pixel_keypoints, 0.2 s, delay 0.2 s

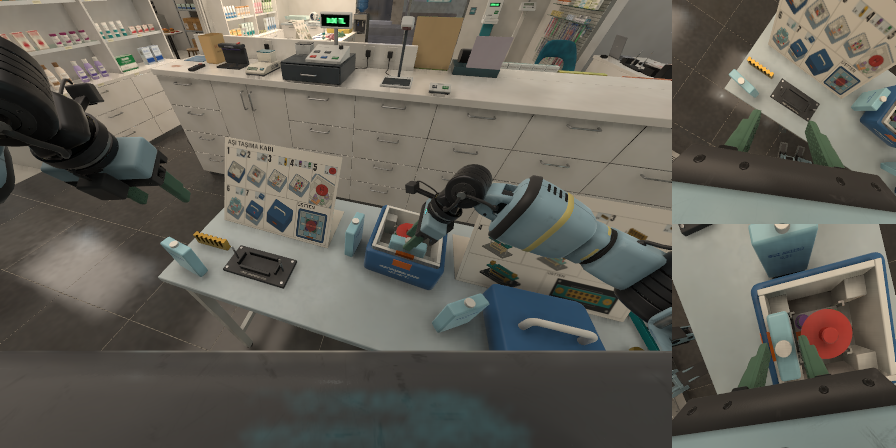R 200 42 603, -29 56 78, 39 -67 63, 41. L -303 -49 389, -3 32 95, 100 -5 5, 63. Base. Head 0 47. Camera 620, 0 -68 -73

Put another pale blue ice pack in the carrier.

R623478435585529452595504457 L277447672347485634303499605 B500500500
